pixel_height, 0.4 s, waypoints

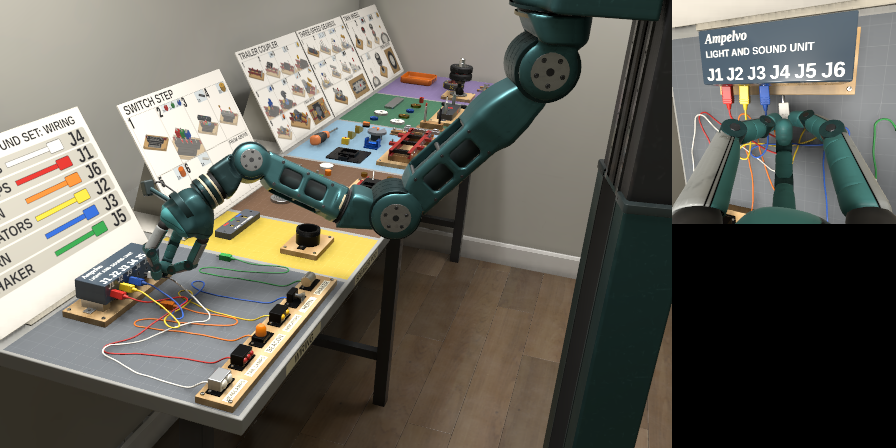R -264 618 1200, -38 92 -6, 72 34 61, 6, tips 0 -12 152, 13 7 154, 7 -4 137. Base. Camera 674, 2 39 92, 100 -6 0

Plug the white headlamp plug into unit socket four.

R161272054497504500494t500514492i483490490m500500500 B501500500
